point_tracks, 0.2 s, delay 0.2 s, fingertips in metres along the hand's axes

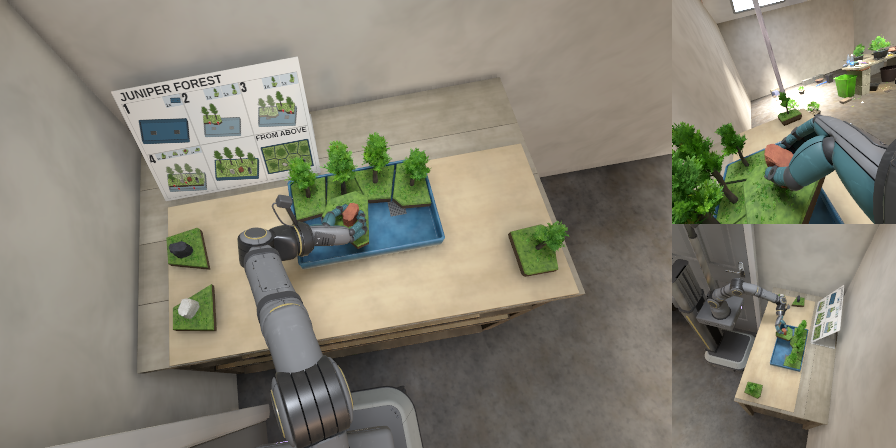R 34 -24 838, 43 -56 70, 88 42 -21, 21, tips 13 22 104, 16 55 105, 4 55 105. Base. Camera 961, -7 -36 -93
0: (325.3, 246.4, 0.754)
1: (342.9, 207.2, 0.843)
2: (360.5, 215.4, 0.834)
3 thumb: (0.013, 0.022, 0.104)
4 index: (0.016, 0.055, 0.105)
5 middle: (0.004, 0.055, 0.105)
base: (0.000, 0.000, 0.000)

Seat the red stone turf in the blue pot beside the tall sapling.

0: (346.2, 229.1, 0.797)
1: (377.1, 201.1, 0.877)
2: (385.9, 208.7, 0.869)
3 thumb: (0.017, 0.046, 0.096)
4 index: (0.016, 0.038, 0.099)
5 middle: (0.003, 0.047, 0.102)
